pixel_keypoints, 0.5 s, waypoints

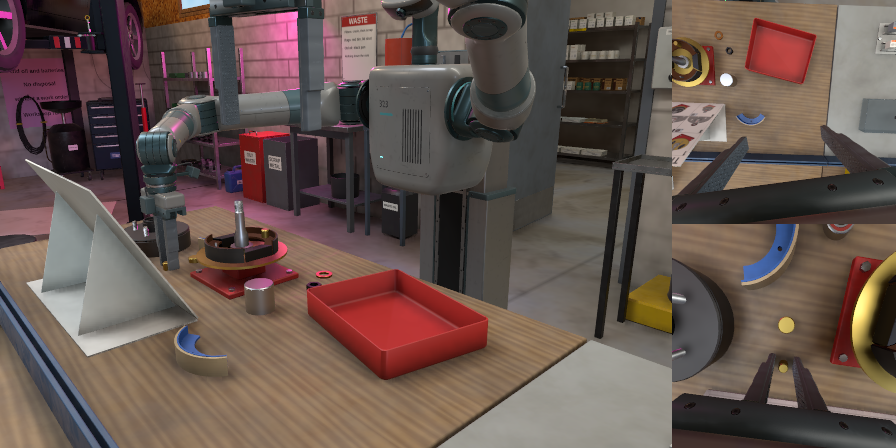R -378 86 1238, 2 96 28, 65 20 -73, 31. L -82 -129 658, 2 96 28, 77 16 -61, 128. Camera 437, -2 -96 -28

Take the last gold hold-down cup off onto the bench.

R329456491 L426182500
